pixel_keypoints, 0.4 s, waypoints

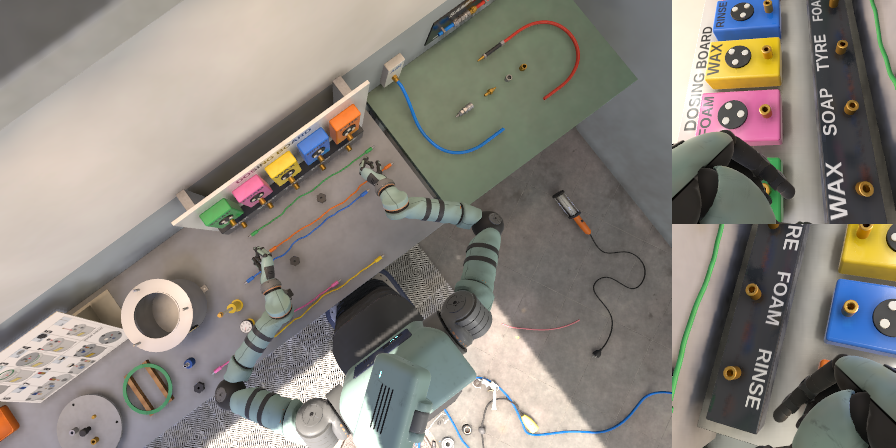R 119 -208 1198, 19 -73 65, -95 -31 -8, 13, tips 13 21 104, 13 57 105, 5 37 63. L -263 99 1178, -69 -37 62, -19 92 34, 13, tips 13 -21 104, 13 -57 105, 5 -37 62. Base. Camera 1323, -1 -6 -100

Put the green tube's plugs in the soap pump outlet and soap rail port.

R524414513539402526530390527t500499500i500500500m500500500 L443522529423528533422519539t500500500i500500500m500500500 B500500500
